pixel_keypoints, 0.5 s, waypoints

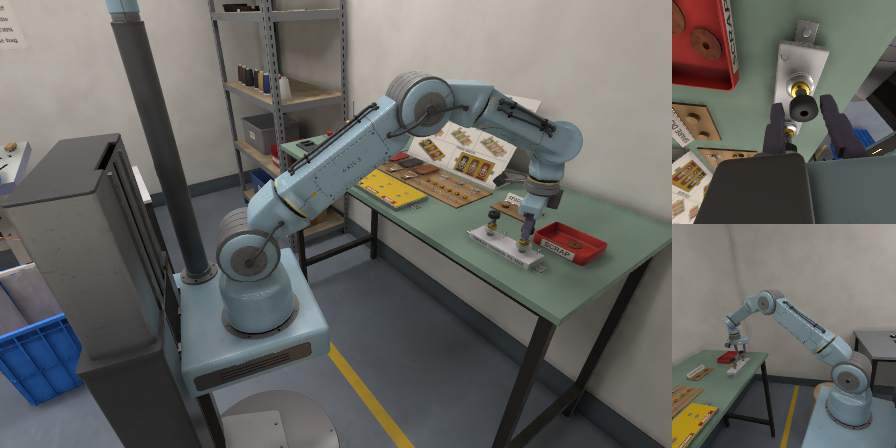R 454 1 843, 3 86 51, -60 43 -67, 36. Base. Camera 1386, -3 -86 -52

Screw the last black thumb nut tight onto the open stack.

R696429502674492505694507499 B500500500
